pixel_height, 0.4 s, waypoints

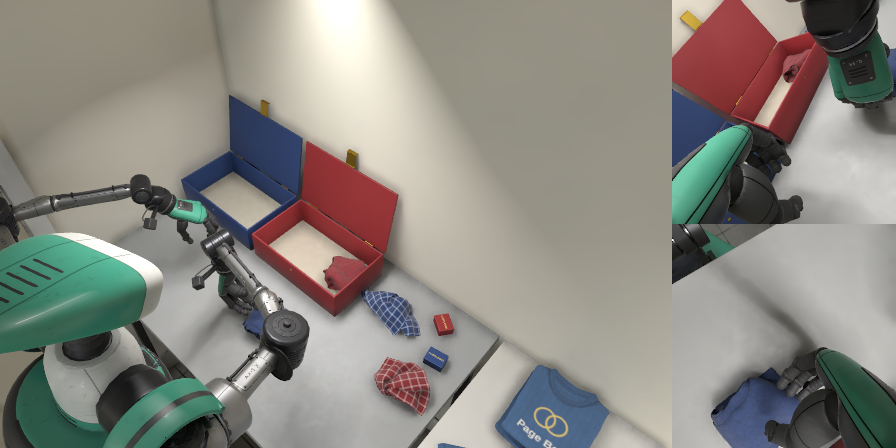R -238 1146 783, 66 69 -30, -63 72 29, 37, tips 15 20 124, 21 73 125, 4 72 125, -13 73 122, -28 73 110. L -389 1071 963, 0 100 1, -98 0 -20, 36, tips 15 -21 124, 21 -72 125, 4 -72 125, -12 -72 121, -27 -75 109. Base. Camera 1205, -1 73 69, 100 1 0

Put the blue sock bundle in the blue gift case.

R248307059500500500499t500501500i500500500m500500501r499501500l500501500 L199237135500500500501t500501500i500500500m500500500r500500500l500500500 B500500500
